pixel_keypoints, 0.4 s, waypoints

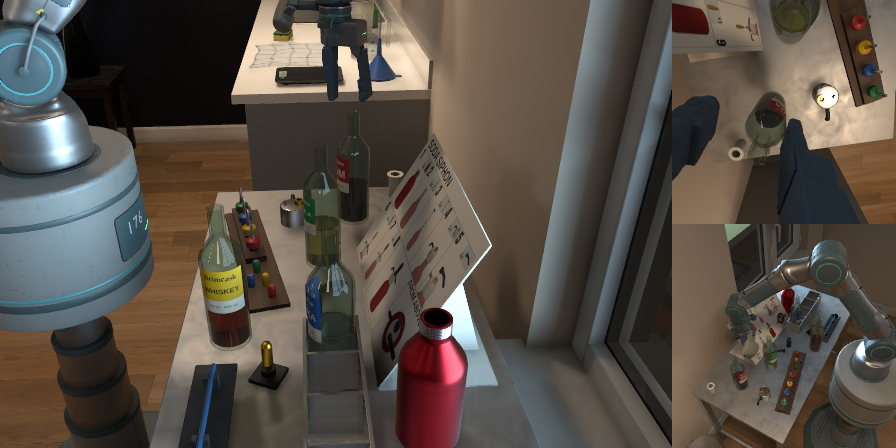R 0 -268 1248, 1 87 48, -92 -18 34, 55. Base. Camera 707, -1 -87 -50

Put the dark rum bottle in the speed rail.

R499221514517311515483305514 B500500500
